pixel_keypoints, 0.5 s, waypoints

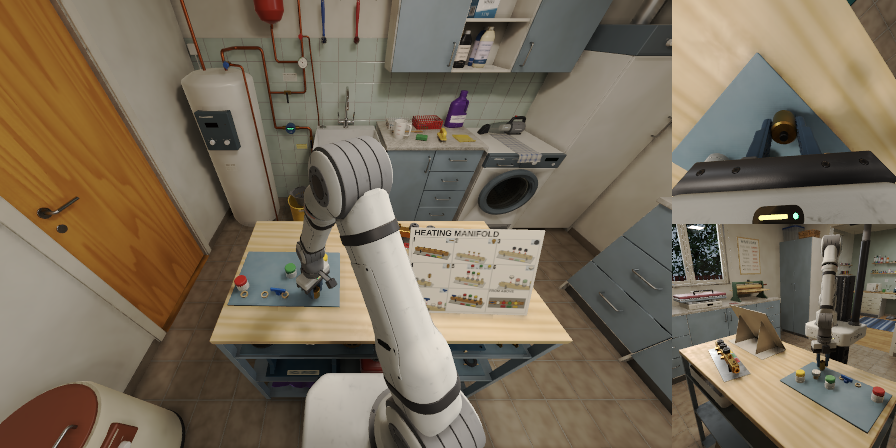R -74 239 797, 0 74 67, -64 51 -57, 31. Base. Head 0 42. Camera 753, 0 -74 -67

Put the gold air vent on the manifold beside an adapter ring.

R482554500485582490482589510 B500500500
